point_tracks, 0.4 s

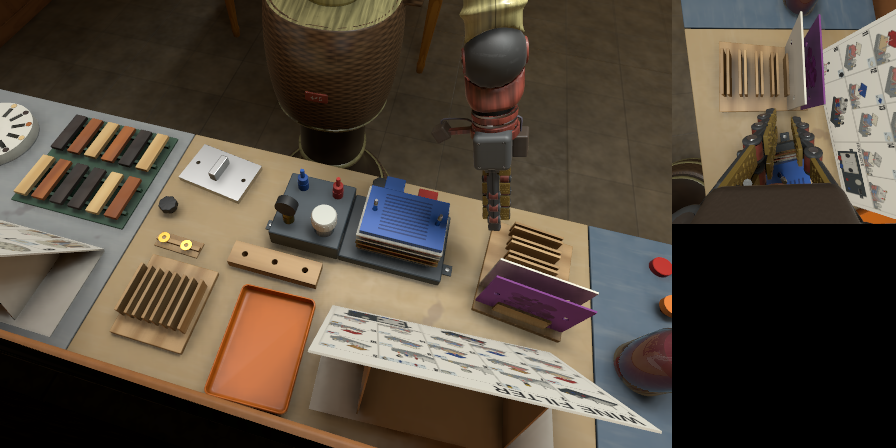R 279 -16 713, 24 76 61, -36 65 -67, 19. Base. Camera 785, 2 -50 -87
0: (493.8, 155.4, 0.640)
1: (495.4, 207.1, 0.726)
2: (493.1, 221.4, 0.700)
base: (0.000, 0.000, 0.000)

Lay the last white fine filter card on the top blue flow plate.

0: (546.9, 192.6, 0.583)
1: (531.3, 228.6, 0.689)
2: (528.6, 247.8, 0.669)
